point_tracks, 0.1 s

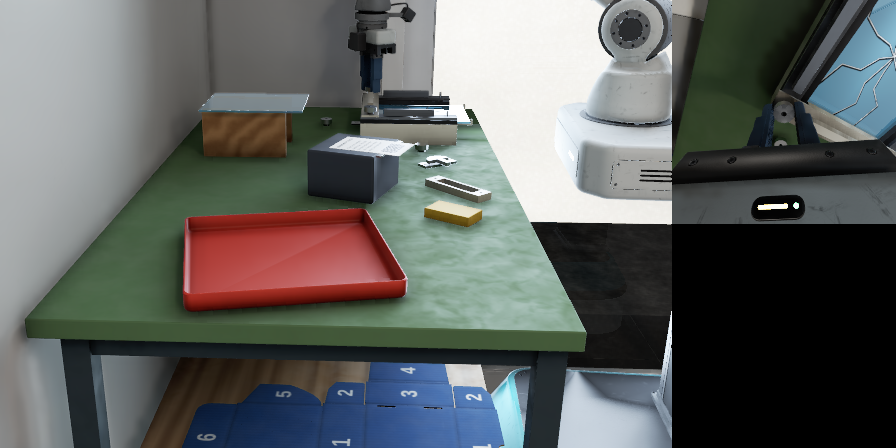R 74 -294 1748, 0 94 34, 53 29 -80, 24. Base. Camera 402, 0 -94 -34
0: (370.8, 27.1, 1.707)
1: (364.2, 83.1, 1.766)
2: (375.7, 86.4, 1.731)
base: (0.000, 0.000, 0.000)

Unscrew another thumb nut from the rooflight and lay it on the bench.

0: (370.7, 26.7, 1.708)
1: (362.3, 83.7, 1.757)
2: (378.1, 85.1, 1.740)
